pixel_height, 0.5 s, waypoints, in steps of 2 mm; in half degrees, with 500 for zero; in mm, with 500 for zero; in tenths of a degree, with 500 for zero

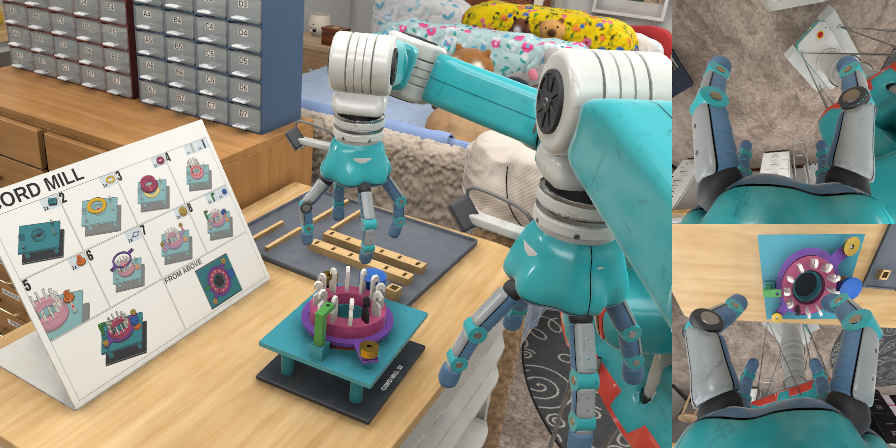R 41 403 794, 0 100 0, 96 0 28, 99, tips 0 -56 123, 57 0 123, 0 56 123, -56 0 123. L 177 335 439, 0 100 0, -9 0 100, 126, tips 0 73 123, 73 0 123, 0 -73 123, -73 0 123. Base. Camera 1380, 2 44 90, 100 -5 0

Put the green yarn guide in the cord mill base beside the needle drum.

done
